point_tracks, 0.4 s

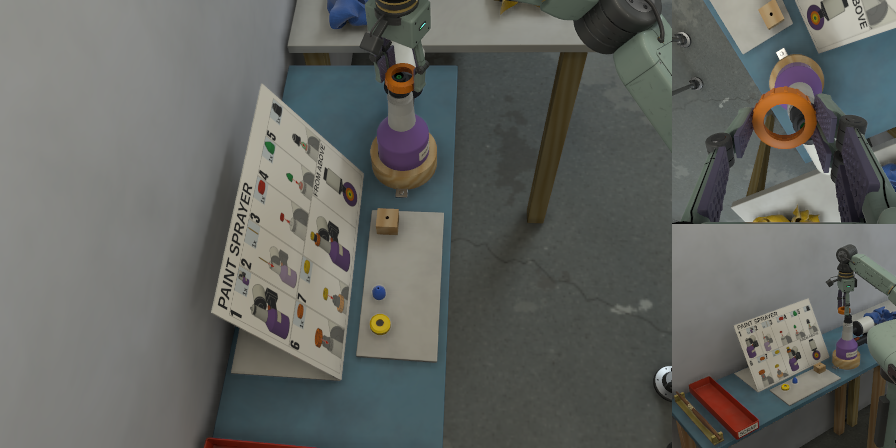R 109 -247 1124, 13 52 84, -80 -44 40, 53. Base. Camera 1143, -12 -51 -85
0: (397.3, 15.7, 1.023)
1: (420.2, 80.5, 1.110)
2: (382.8, 64.7, 1.139)
base: (0.000, 0.000, 0.000)

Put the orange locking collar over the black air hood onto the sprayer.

0: (393.9, 13.3, 1.066)
1: (414.1, 73.6, 1.157)
2: (381.1, 62.1, 1.179)
